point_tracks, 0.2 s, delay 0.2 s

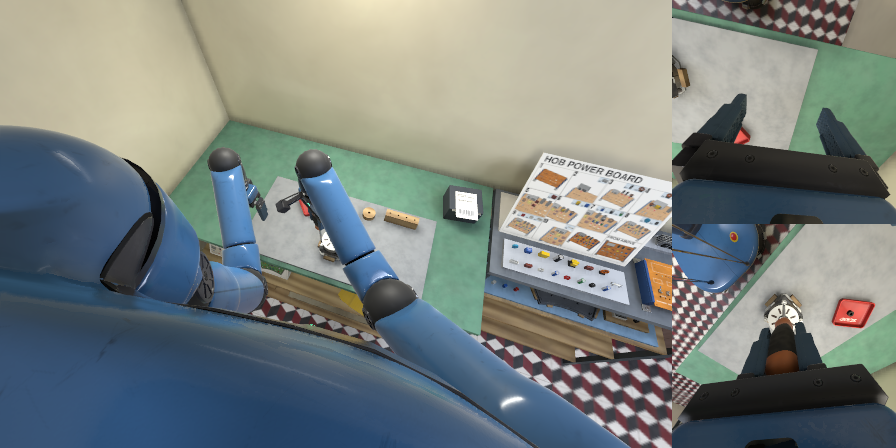R -48 -11 784, 0 49 87, -61 -69 39, 31. L -276 -42 883, 0 50 87, -94 -29 17, 94. Base. Head 25 60. Camera 912, 0 -50 -87
0: (315.4, 194.5, 0.679)
1: (323.3, 225.3, 0.774)
2: (312.8, 213.1, 0.794)
10: (236.8, 187.0, 0.779)
11: (232.7, 205.0, 0.892)
12: (264.6, 214.9, 0.873)
base: (0.000, 0.000, 0.000)
head: (0.441, 1.053)

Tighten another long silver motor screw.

0: (320.8, 196.2, 0.678)
1: (330.8, 221.0, 0.782)
2: (315.1, 220.7, 0.783)
10: (237.0, 187.0, 0.779)
11: (232.8, 205.0, 0.893)
12: (264.7, 214.9, 0.874)
head: (0.438, 1.053)
